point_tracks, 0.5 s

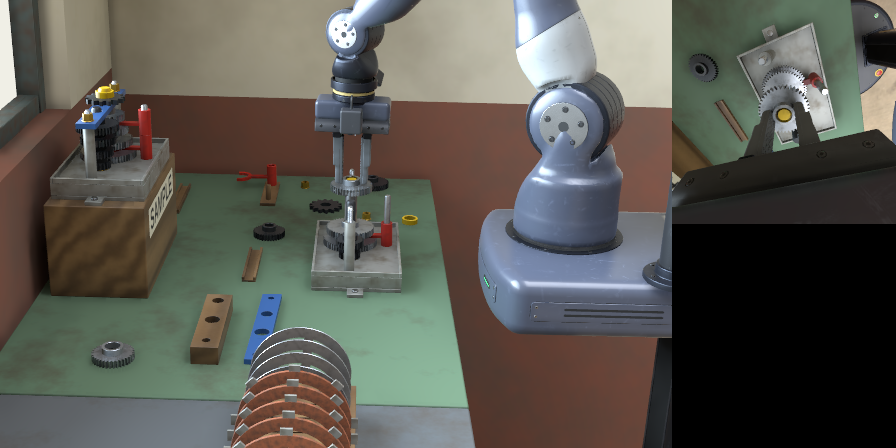R 24 -76 1667, -2 93 36, 100 5 -8, 27. Camera 669, 2 -93 -36
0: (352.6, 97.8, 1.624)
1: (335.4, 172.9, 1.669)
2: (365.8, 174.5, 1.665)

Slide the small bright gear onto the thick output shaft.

0: (351.9, 128.0, 1.640)
1: (338.0, 201.8, 1.685)
2: (362.0, 203.0, 1.682)
